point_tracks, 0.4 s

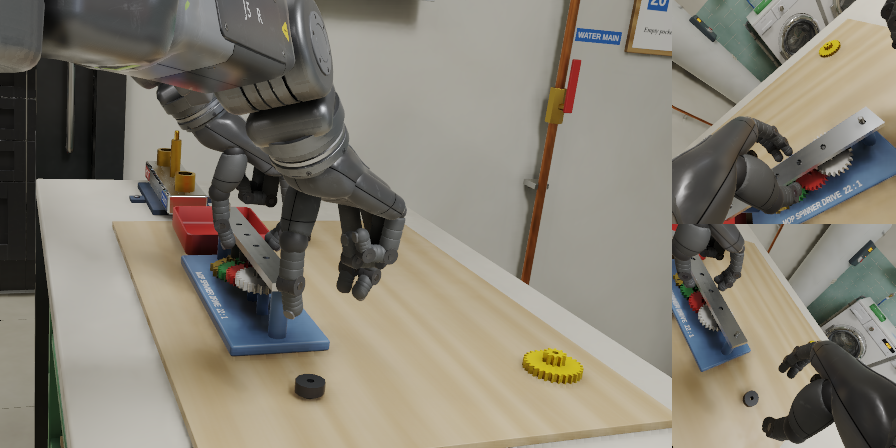R -9 55 689, -10 95 28, 63 -15 76, 60, tips 15 9 125, 23 84 125, 6 84 125, -10 40 66, -22 39 60. L -90 13 891, -10 95 28, -93 1 -37, 35, tips 15 -21 124, 24 -70 125, 6 -71 125, -10 -40 66, -22 -39 59. Base. Camera 355, 10 -96 -28
0: (339.2, 147.4, 0.656)
1: (291.6, 299.9, 0.659)
2: (353.7, 279.3, 0.719)
3: (0.015, 0.009, 0.125)
4: (0.023, 0.084, 0.125)
5: (0.006, 0.084, 0.125)
6: (-0.010, 0.040, 0.066)
7: (-0.022, 0.039, 0.060)
10: (259.5, 124.3, 0.858)
11: (226.3, 235.2, 0.881)
12: (275.5, 234.4, 0.901)
13: (0.015, -0.021, 0.124)
14: (0.024, -0.070, 0.125)
15: (0.006, -0.071, 0.125)
16: (-0.010, -0.040, 0.066)
17: (-0.022, -0.039, 0.059)
base: (0.000, 0.000, 0.000)

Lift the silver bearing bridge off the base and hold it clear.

0: (339.0, 147.5, 0.655)
1: (291.4, 300.0, 0.659)
2: (353.4, 279.4, 0.719)
3: (0.015, 0.010, 0.125)
4: (0.023, 0.084, 0.126)
5: (0.006, 0.084, 0.126)
7: (-0.021, 0.039, 0.059)
10: (259.5, 126.7, 0.858)
11: (237.2, 237.3, 0.886)
12: (264.9, 236.8, 0.898)
13: (0.015, -0.029, 0.125)
14: (0.024, -0.062, 0.125)
15: (0.006, -0.065, 0.125)
17: (-0.021, -0.039, 0.059)
